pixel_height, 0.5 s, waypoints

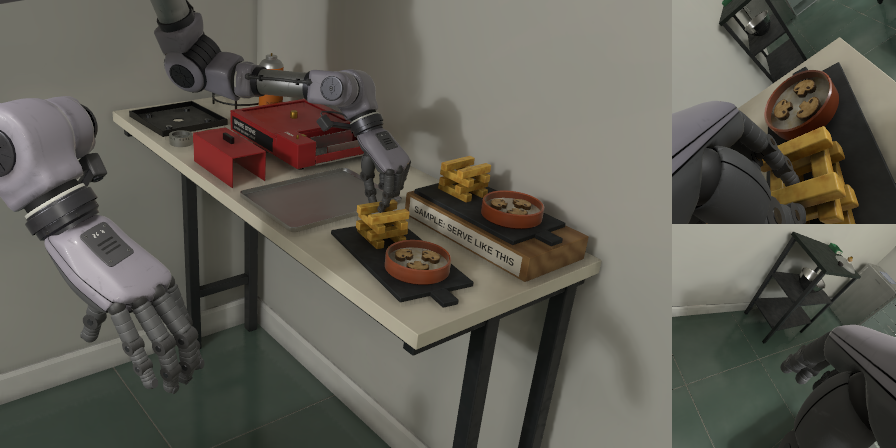R -170 434 595, 0 100 0, 92 0 -40, 96, tips 15 -12 123, 26 105 124, 5 106 125, -16 106 122, -40 102 103. L 114 578 1288, 0 100 0, -69 0 73, 3, tips 15 -33 124, 22 -59 125, 5 -44 67, -12 -41 60, -27 -39 54. Base. Camera 652, 2 44 90, 100 -5 0

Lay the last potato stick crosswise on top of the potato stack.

R138346219 L378202075500499500503t500502500i500498500m500500500r500500501l500500500 B500500500
